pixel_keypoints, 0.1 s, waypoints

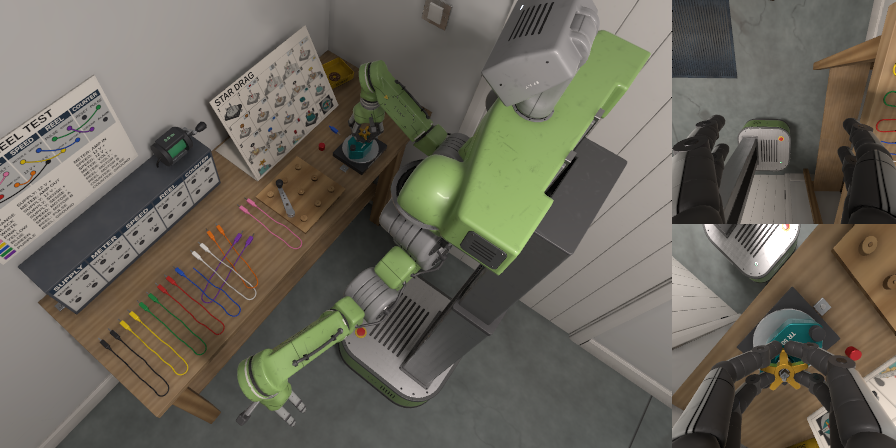R 93 -285 1526, -5 47 88, -99 10 -11, 1, tips 19 -9 145, 18 8 145, -18 18 146, -18 -17 146. L -146 391 1096, -5 46 89, -79 -57 25, 126, tips 18 74 147, 18 -74 147, -18 -74 147, -18 74 147. Base. Camera 1309, 4 -47 -88

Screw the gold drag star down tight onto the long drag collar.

R529327500527367498524365501t500509496i500487494m500482492r500521491 L432739500413721501460783499 B501500500
